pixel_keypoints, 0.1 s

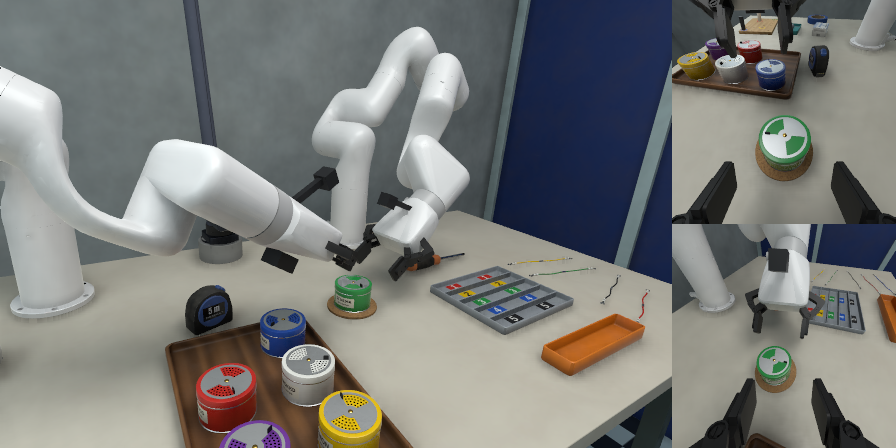R -8 45 633, 52 36 78, 76 23 -61, 56. L 79 75 767, -66 68 -34, -64 -26 72, 89. Camera 381, 4 -95 -31

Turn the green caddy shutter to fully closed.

R444497485467524503517552470 L584476509530524510570550510
